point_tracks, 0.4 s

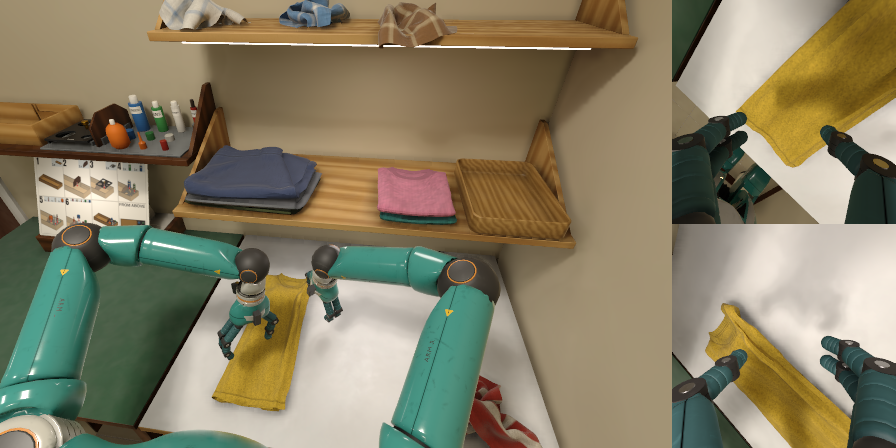R -41 207 934, -10 54 84, 56 73 -40, 81, tips 0 -50 145, 12 49 147, -12 48 146. L -207 281 813, -16 84 52, 81 -20 56, 81, tips 0 49 145, 12 -48 146, -12 -49 146. Base. Camera 1601, -1 -80 -60
0: (323.1, 281.4, 0.834)
1: (310.0, 284.0, 0.954)
2: (330.2, 314.1, 0.914)
3: (0.000, -0.050, 0.145)
4: (0.012, 0.049, 0.147)
5: (-0.012, 0.048, 0.146)
10: (249.4, 305.1, 0.750)
11: (267.5, 333.0, 0.841)
12: (227.2, 349.5, 0.785)
13: (0.000, 0.049, 0.145)
14: (0.012, -0.048, 0.146)
15: (-0.012, -0.049, 0.146)
base: (0.000, 0.000, 0.000)

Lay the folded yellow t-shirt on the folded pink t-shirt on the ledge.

0: (314.5, 282.8, 0.829)
1: (306.8, 289.4, 0.950)
2: (318.6, 322.4, 0.891)
5: (-0.012, 0.049, 0.146)
10: (238.8, 292.1, 0.786)
11: (259.6, 317.1, 0.882)
12: (226.1, 340.8, 0.814)
13: (0.000, 0.050, 0.145)
14: (0.012, -0.049, 0.146)
